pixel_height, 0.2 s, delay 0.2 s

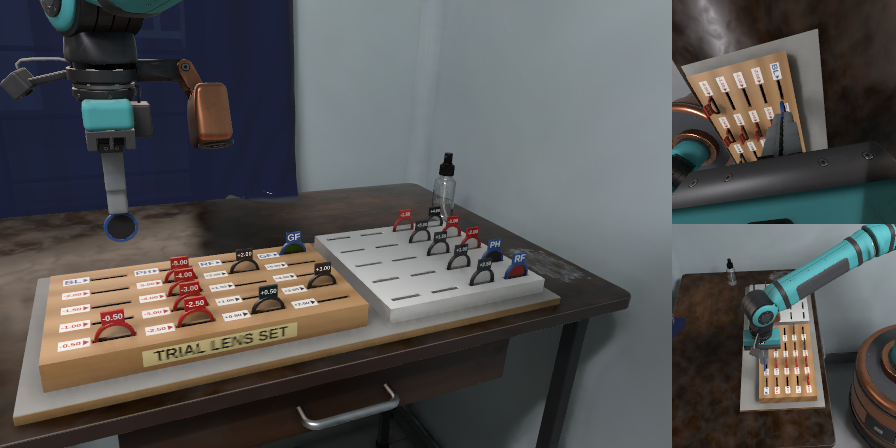R -248 201 581, 0 100 0, -41 0 91, 2. Camera 338, 2 35 94, 100 -4 0

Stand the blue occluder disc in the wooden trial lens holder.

R099207131500500501498
